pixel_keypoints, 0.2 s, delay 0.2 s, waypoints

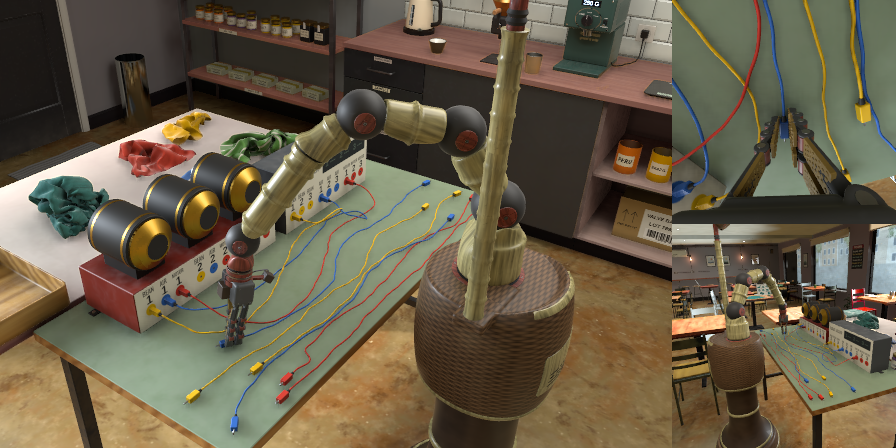R -266 286 1681, -16 89 42, 52 44 -73, 14. Base. Camera 1135, 1 -86 -51

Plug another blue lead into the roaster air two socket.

R399598494393654492396661497
